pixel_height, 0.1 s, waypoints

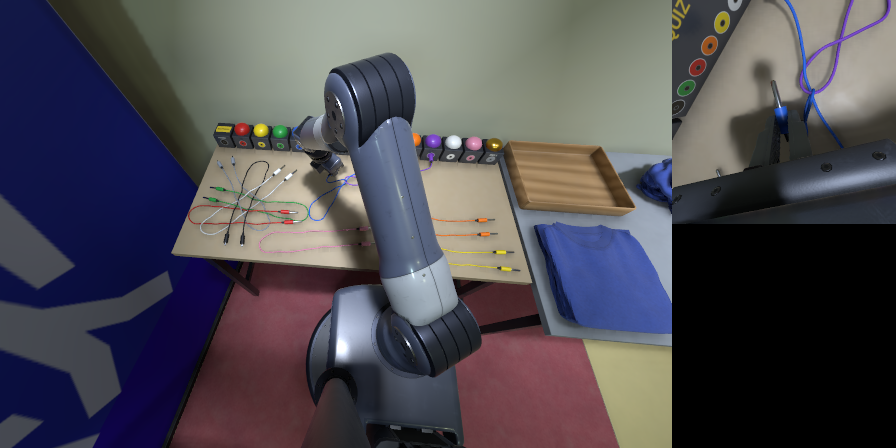R -12 660 555, 23 94 25, 71 1 -70, 12. Base. Head 5 62. Camera 728, 0 88 47, 100 0 0

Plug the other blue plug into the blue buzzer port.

R301161067500447500488 B500500500 E499499
